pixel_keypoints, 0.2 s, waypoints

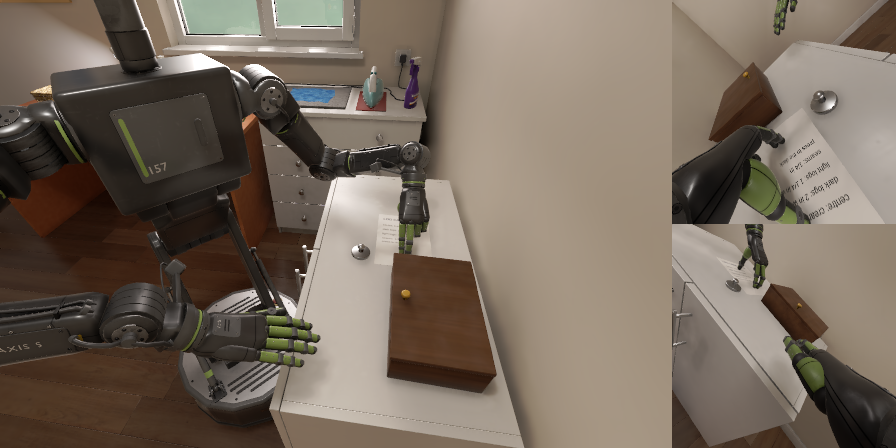R -138 231 537, 12 75 65, 97 -22 8, 29, tips 55 104 74, 26 143 96, 4 153 102, -18 145 98, -40 123 86. L 190 36 834, 6 78 62, 15 -63 77, 96, tips 15 12 123, 23 -104 125, 7 -106 125, -10 -40 67, -21 -39 59. Camera 581, -1 -76 -65

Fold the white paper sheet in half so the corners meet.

R400638499408696500438685500t501500500i500500501m501500500r500500500l500500500 L569466501566504486566533517t500480502i501517501m500521500r500501499l501500500
